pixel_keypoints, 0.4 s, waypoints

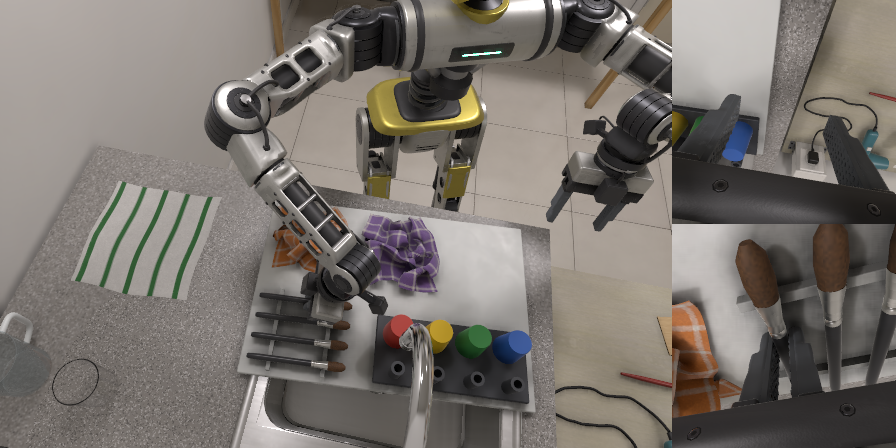R -48 149 838, -37 38 85, -13 88 -46, 10. L 419 -10 761, -9 67 74, 98 19 -6, 72. Base. Camera 1011, 3 -46 -89

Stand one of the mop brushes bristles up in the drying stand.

R497583478475600480473618482 B500500500
